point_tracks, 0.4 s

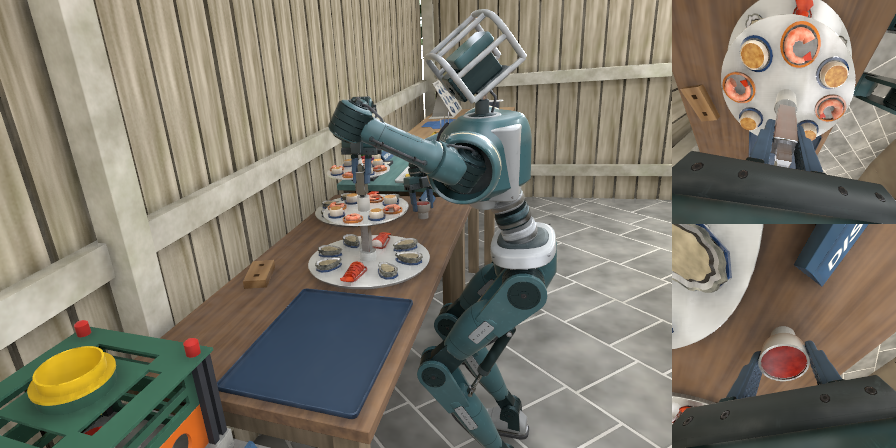R 329 -65 1871, 16 97 17, 92 -22 34, 57. L 76 -132 1471, 1 99 17, 91 6 -42, 26. Base. Camera 1446, -10 -93 -35
0: (417.7, 174.4, 1.850)
1: (413.2, 207.9, 1.858)
2: (430.7, 203.7, 1.884)
10: (360.4, 137.4, 1.451)
11: (367.7, 178.6, 1.461)
12: (353.4, 178.3, 1.480)
base: (0.000, 0.000, 0.000)

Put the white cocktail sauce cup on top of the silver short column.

0: (417.7, 174.3, 1.850)
1: (414.2, 207.6, 1.860)
2: (429.6, 203.9, 1.883)
10: (360.8, 140.6, 1.454)
11: (364.1, 181.6, 1.470)
12: (357.9, 181.4, 1.478)
